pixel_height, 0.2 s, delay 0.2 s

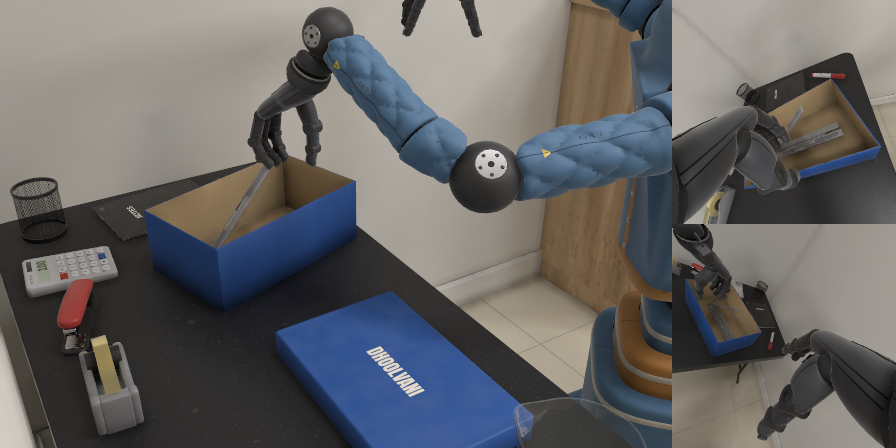R 177 338 1302, 0 100 0, -96 0 27, 96, tips 17 -13 122, 29 106 124, 6 107 125, -18 107 121. L -77 480 1088, 12 99 -8, 86 -14 -49, 41, tips 17 -18 124, 26 -76 125, 6 -76 124, -15 -76 121. Camera 685, -1 49 87, 100 2 0

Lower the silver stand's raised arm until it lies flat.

R441027346500500500500 L267160180499502497501t500500500i500500500m500500500r500500500
